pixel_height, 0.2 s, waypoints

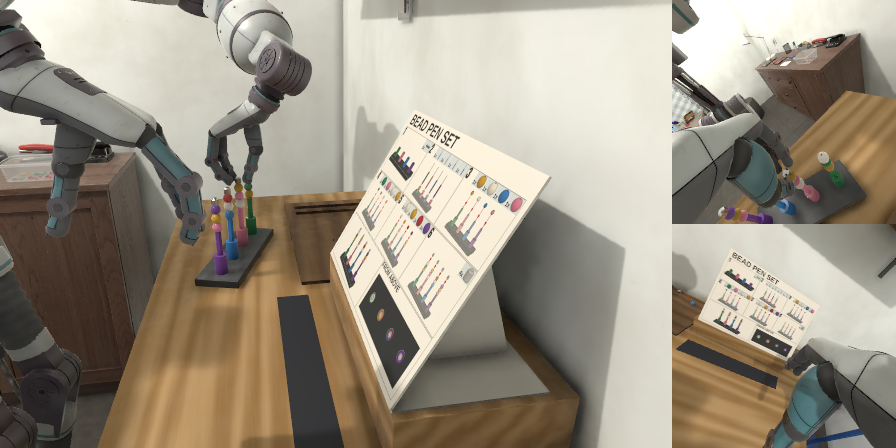R -225 193 498, 0 100 0, 100 0 -1, 119, tips 21 -14 152, 30 130 154, 6 130 155. L -213 300 1054, 0 100 1, 99 0 -13, 16, tips 21 -39 153, 34 -76 154, 9 -77 154. Base. Camera 482, 0 37 93, 100 1 0

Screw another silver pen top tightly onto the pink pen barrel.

R123221288500500500500t500500500i500500500 L237174181499448500506t501503500i500496500m500497500 B500500500
